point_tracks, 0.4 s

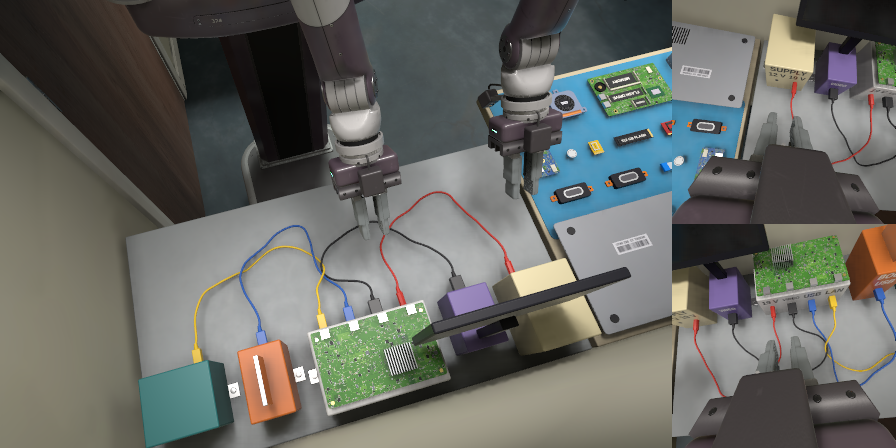R 60 5 703, 19 84 50, -96 27 -10, 21. L 305 -60 725, 16 85 49, -97 23 -7, 21. Base. Camera 813, -1 -35 -94
0: (361.0, 156.8, 0.643)
1: (385.0, 222.5, 0.705)
2: (360.7, 229.4, 0.701)
10: (524.1, 115.2, 0.666)
11: (508.8, 189.1, 0.724)
12: (532.4, 183.6, 0.726)
base: (0.000, 0.000, 0.000)

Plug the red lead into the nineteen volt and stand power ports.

done
